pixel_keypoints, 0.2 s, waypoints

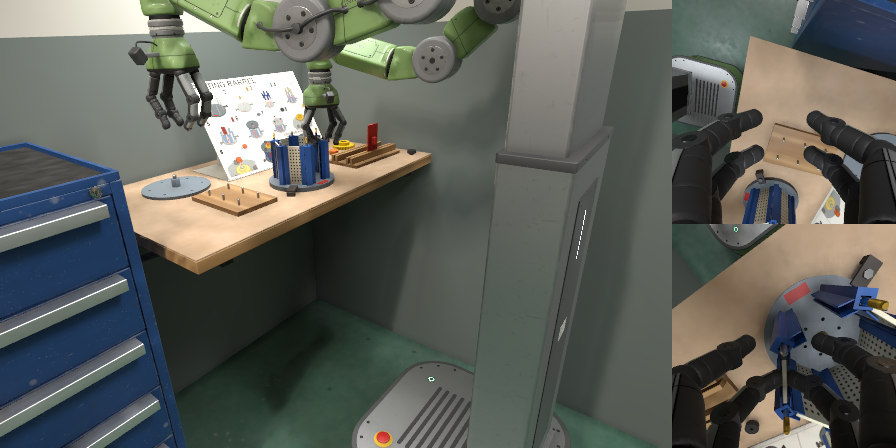R -37 -229 1197, 3 92 40, -94 16 -31, 48, tips 18 -32 147, 18 32 146, -18 8 146, -18 -8 146. L -296 -200 849, 5 92 40, -91 -13 40, 38, tips 18 27 146, 18 -27 146, -18 -26 146, -18 27 147. Base. Camera 1179, -4 -92 -40

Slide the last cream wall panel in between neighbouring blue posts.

R484305499495371498475375500t500500500i500500500m500500500 L336246500335344501360346499t500500500i500500500m500500500r500500500 B500500500
